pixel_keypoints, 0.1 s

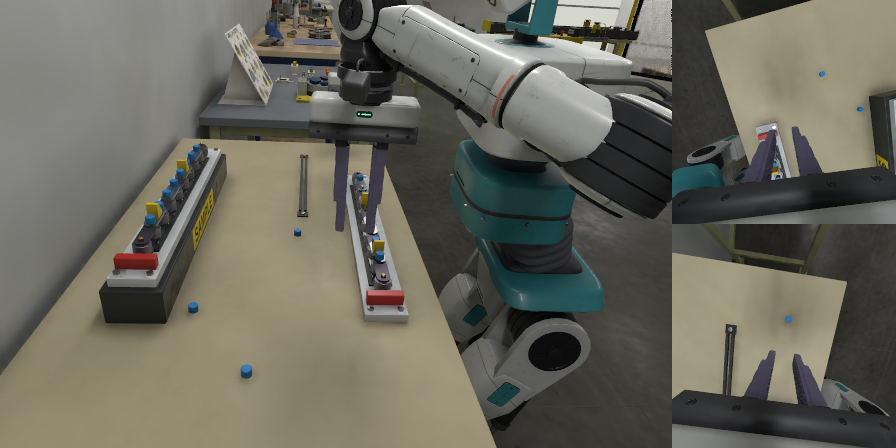R 36 -254 1353, -5 89 45, 100 2 7, 31. L 26 -4 643, -5 89 46, -100 -7 2, 29. Base. Camera 479, 5 -89 -46

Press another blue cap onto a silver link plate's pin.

R511303537501363537517364537 L525366500500492500536496500 B500500500
